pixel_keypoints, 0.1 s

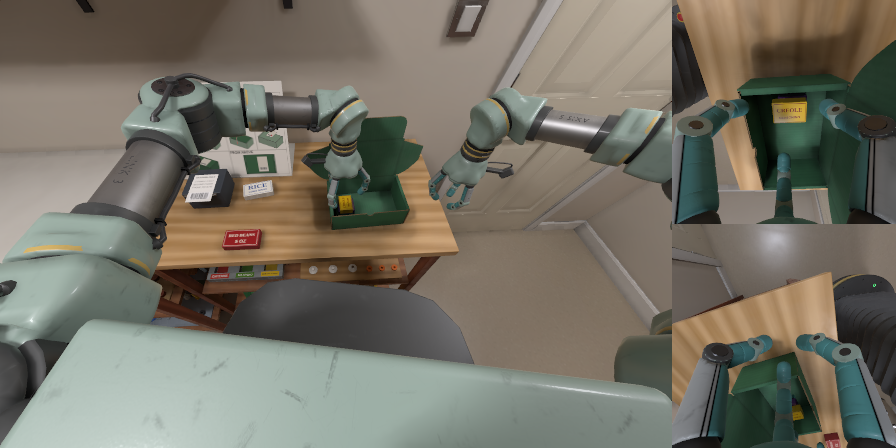R 306 -73 622, 0 55 83, -70 60 -39, 33, tips 0 -24 146, 21 12 147, -21 12 146. L 19 -95 649, 0 54 84, -54 -71 46, 88, tips 0 53 147, 45 -27 147, -45 -26 146. Base. Head 6 56. Camera 1456, 0 -55 -84

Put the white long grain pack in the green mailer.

R628409500612453497603466502t500500501i500500500m500501500 L478409465473438476491480464t500500500i500500500m500500500 B500500500
